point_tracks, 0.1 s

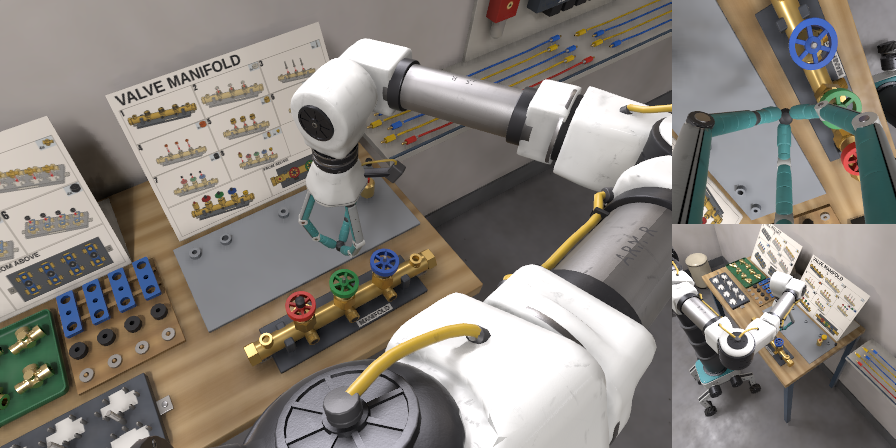R 6 31 770, 4 58 82, -47 73 -50, 10, tips 0 -10 199, 11 7 199, -9 6 199. Base. Camera 769, -3 -59 -81
0: (336.6, 196.4, 0.672)
1: (343.0, 234.7, 0.778)
2: (334.7, 248.1, 0.763)
3: (0.000, -0.010, 0.199)
4: (0.011, 0.007, 0.199)
5: (-0.009, 0.006, 0.199)
base: (0.000, 0.000, 0.000)

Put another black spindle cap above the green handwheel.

0: (339.2, 211.6, 0.622)
1: (344.4, 253.5, 0.724)
2: (338.5, 263.4, 0.714)
3: (0.000, 0.000, 0.195)
4: (-0.002, -0.001, 0.194)
5: (0.005, -0.003, 0.194)
